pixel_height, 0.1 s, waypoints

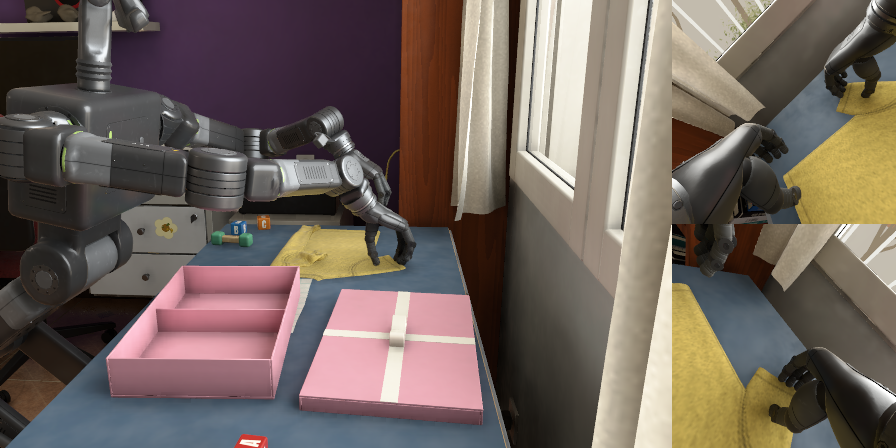R 105 437 1253, 2 100 1, 95 -2 30, 34, tips 15 22 125, 21 71 125, 4 71 125, -12 72 122, -27 74 109. L 66 371 1455, -1 100 0, -96 -1 28, 50, tips 15 -15 124, 21 -79 125, 4 -80 125, -13 -80 122, -28 -82 109. Base. Camera 469, 0 28 96, 100 1 0

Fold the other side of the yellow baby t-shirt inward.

R386259028500500500501t500500500i500500500m500500500r500500500l500500500 L364205098500500500501t500500500i500500500m500500500r500500500l500500500 B500500500
